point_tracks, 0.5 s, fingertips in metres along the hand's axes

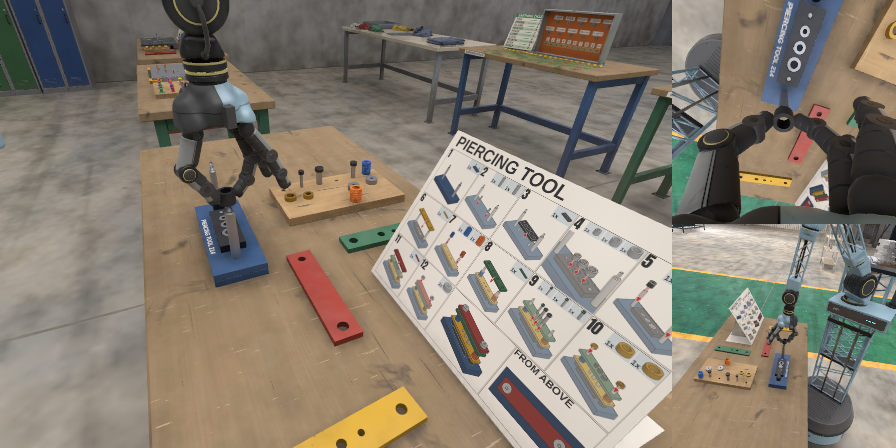R -189 -61 642, -1 84 54, 77 -33 54, 23, tips 0 -25 176, 30 98 175, 0 21 178, -30 98 175. Base. Camera 471, 1 -84 -54
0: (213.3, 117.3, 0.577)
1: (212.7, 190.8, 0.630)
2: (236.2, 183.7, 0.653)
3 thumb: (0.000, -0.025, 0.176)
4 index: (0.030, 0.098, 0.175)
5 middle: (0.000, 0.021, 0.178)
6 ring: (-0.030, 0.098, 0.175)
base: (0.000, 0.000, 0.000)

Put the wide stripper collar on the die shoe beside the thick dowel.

0: (215.9, 129.8, 0.587)
1: (218.8, 199.6, 0.644)
2: (234.1, 194.8, 0.660)
3 thumb: (0.000, -0.017, 0.174)
5 middle: (0.000, 0.010, 0.174)
6 ring: (-0.030, 0.098, 0.176)
